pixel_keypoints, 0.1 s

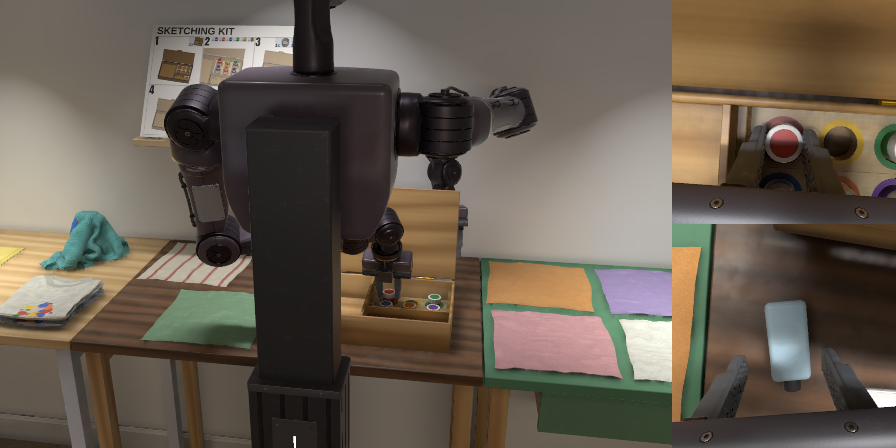R 272 75 1811, 2 98 20, -100 3 -5, 62. L 125 162 1698, 8 75 65, 98 7 -20, 29. Base. Camera 814, -1 -93 -36

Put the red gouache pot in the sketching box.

R606473500 L550548501561603501543601500 B500500500
